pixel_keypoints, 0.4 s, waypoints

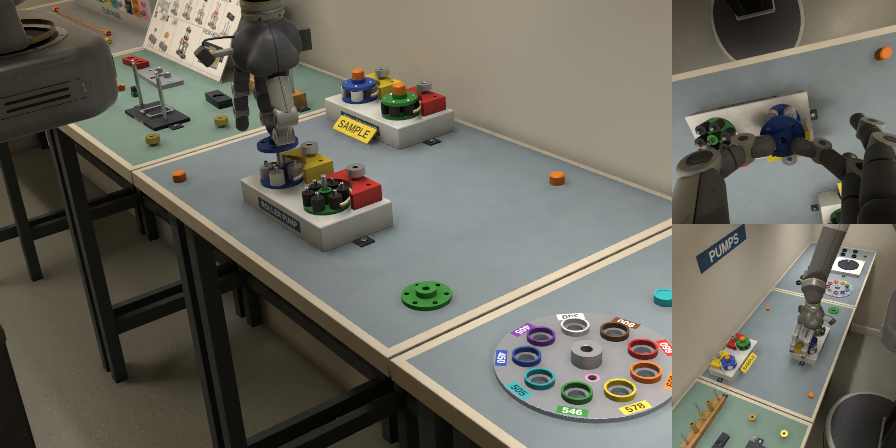R -87 -130 1408, 8 89 45, -32 -40 86, 17, tips 0 -23 158, 30 94 176, 0 18 160, -30 96 176. Base. Camera 602, -10 -89 -44

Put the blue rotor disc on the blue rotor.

R432256502443378507439370498t500507497i500500500m500489495r500500500
